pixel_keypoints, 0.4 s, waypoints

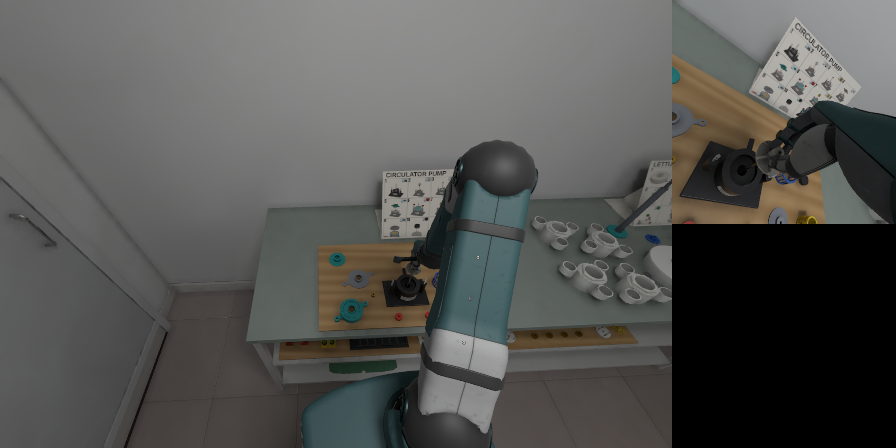R 264 136 943, 0 69 73, 26 -70 66, 7, tips 16 34 125, 24 57 125, 7 56 125. Camera 1739, 0 -68 -73

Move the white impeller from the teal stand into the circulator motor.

R582540543574575543575568536t500508498i499496499m500496498
